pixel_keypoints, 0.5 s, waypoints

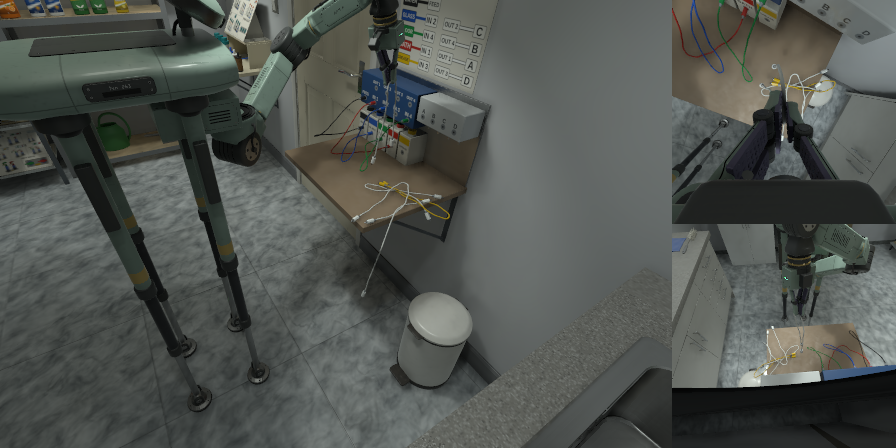R 164 -438 1020, 21 66 73, 82 29 -50, 4. Base. Camera 1495, 2 -78 -63

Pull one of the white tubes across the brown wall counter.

R549217500551280498556280502 B500500500
